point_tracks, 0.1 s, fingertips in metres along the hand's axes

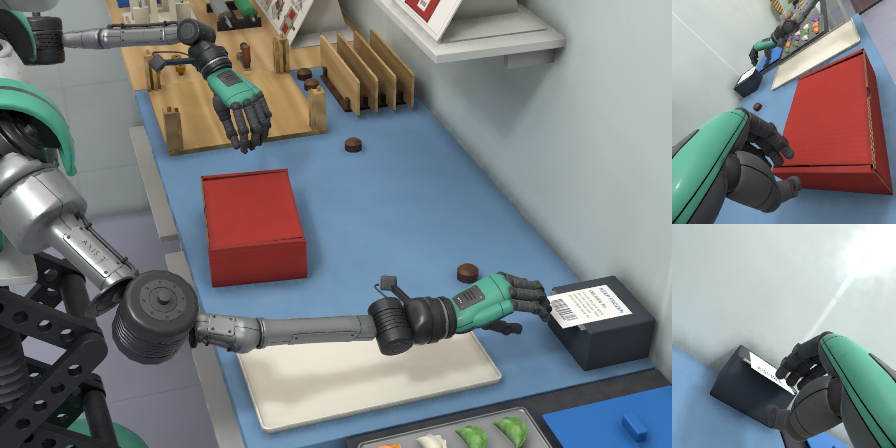R 278 135 1462, 74 41 53, 60 -76 -26, 30, tips 15 24 124, 21 70 125, 4 70 125, -12 70 122, -27 72 109. L -174 -148 1825, 17 92 36, -61 -19 77, 19, tips 15 -30 124, 21 -64 125, 4 -64 125, -13 -64 122, -27 -67 109. Base. Camera 975, -1 -85 -53
0: (469.5, 283.8, 1.399)
1: (513.0, 327.2, 1.469)
2: (535.3, 302.1, 1.456)
3 thumb: (0.015, 0.024, 0.124)
4 index: (0.021, 0.070, 0.125)
5 middle: (0.004, 0.070, 0.125)
6 ring: (-0.012, 0.070, 0.122)
7 little: (-0.027, 0.072, 0.109)
10: (226.6, 79.4, 1.782)
11: (234.4, 141.3, 1.840)
12: (245.9, 144.1, 1.810)
13 thumb: (0.015, -0.030, 0.124)
14 index: (0.021, -0.064, 0.125)
15 middle: (0.004, -0.064, 0.125)
16 ring: (-0.013, -0.064, 0.122)
17 little: (-0.027, -0.067, 0.109)
base: (0.000, 0.000, 0.000)

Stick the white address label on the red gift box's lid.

0: (475.8, 280.8, 1.400)
1: (517.2, 326.1, 1.470)
2: (540.2, 301.2, 1.458)
5 middle: (0.004, 0.069, 0.125)
10: (226.6, 79.3, 1.782)
11: (234.4, 141.2, 1.841)
12: (246.0, 144.1, 1.810)
13 thumb: (0.015, -0.029, 0.125)
15 middle: (0.004, -0.063, 0.125)
